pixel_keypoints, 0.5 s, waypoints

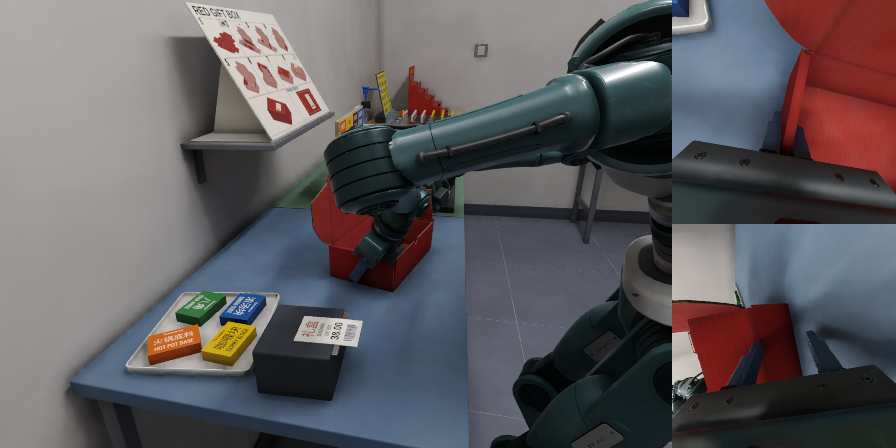R 179 -18 1075, -67 69 -26, 31 58 75, 61. L 46 102 879, -40 71 57, 50 -35 79, 9. Base. Camera 453, -4 -92 -38

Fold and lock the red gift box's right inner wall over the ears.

R591429440558476455566496457 L549522505522577500518584508 B500500500
